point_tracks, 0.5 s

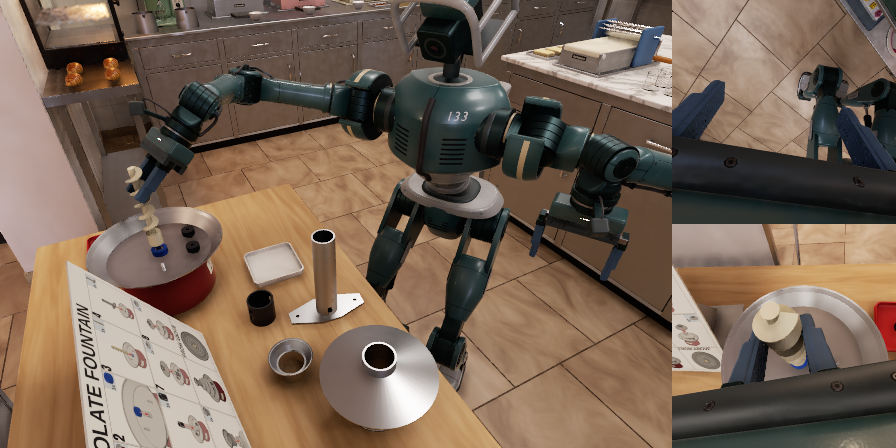R -378 -62 808, -56 83 -3, -66 -42 62, 32. L 428 67 776, 2 81 58, -83 -31 47, 110. Base. Camera 668, -2 -81 -58
0: (172.8, 138.9, 0.811)
1: (142.6, 195.9, 0.792)
2: (132.3, 185.6, 0.824)
10: (589.2, 204.8, 0.707)
11: (530.9, 247.5, 0.807)
12: (607.6, 272.5, 0.746)
base: (0.000, 0.000, 0.000)

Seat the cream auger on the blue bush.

0: (175.0, 146.1, 0.819)
1: (144.7, 202.2, 0.801)
2: (135.3, 192.7, 0.831)
10: (589.2, 204.6, 0.707)
11: (530.8, 247.4, 0.807)
12: (607.6, 272.3, 0.746)
